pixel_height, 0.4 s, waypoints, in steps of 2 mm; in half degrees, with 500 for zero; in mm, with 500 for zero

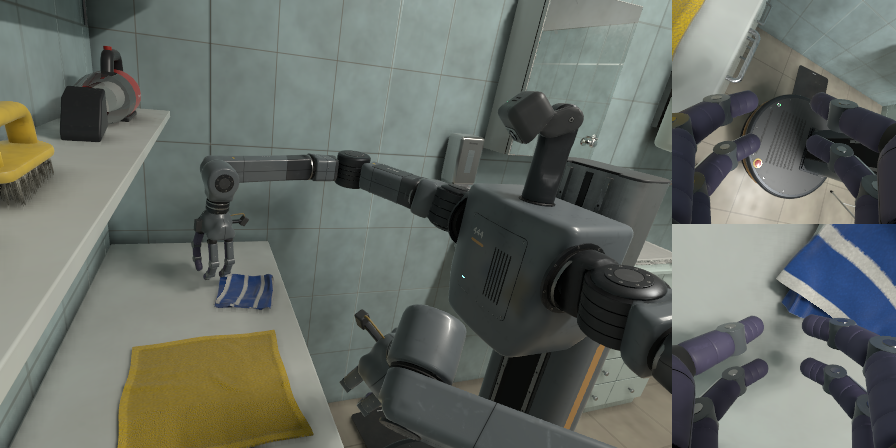R -291 532 972, -10 99 3, 65 9 -75, 33, tips 22 -26 176, 22 26 176, -22 25 176, -22 -25 176. L 129 490 561, -6 76 64, 73 -40 55, 45, tips 22 32 176, 22 -33 176, -22 -32 176, -22 32 176. Camera 1445, 4 35 94, 99 -11 0

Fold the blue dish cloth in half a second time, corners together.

R214265456505444496494t500503500i500497500m500499501r500502500 L375374477500500500501t500500500i500499500m500500500r500500500
